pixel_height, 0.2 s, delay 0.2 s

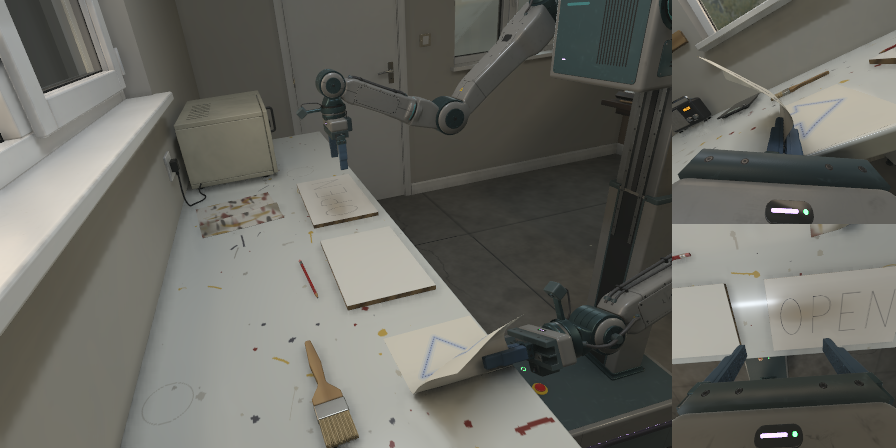R -35 381 1153, 0 100 0, -22 0 97, 110. L 194 547 516, -97 0 -24, -21 50 84, 2. Camera 565, -5 45 89, 99 11 0

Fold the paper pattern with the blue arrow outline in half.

R338158184 L486360014470500492499
